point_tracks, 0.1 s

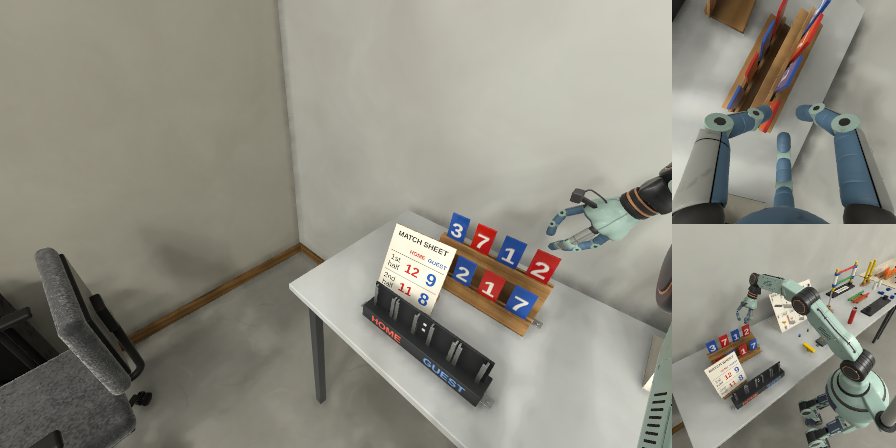R 529 39 699, -35 48 81, 72 -41 56, 33, tips 0 -24 147, 21 12 147, -22 13 147. Base. Camera 667, 0 -81 -58
0: (613.8, 214.1, 0.602)
1: (554.2, 244.7, 0.684)
2: (561.0, 234.8, 0.713)
3: (0.000, -0.024, 0.147)
4: (0.021, 0.012, 0.147)
5: (-0.022, 0.013, 0.147)
base: (0.000, 0.000, 0.000)

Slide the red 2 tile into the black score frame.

0: (608.4, 221.6, 0.609)
1: (550.7, 250.2, 0.694)
2: (556.5, 241.8, 0.718)
3: (0.000, -0.019, 0.147)
4: (0.016, 0.009, 0.147)
5: (-0.017, 0.010, 0.147)
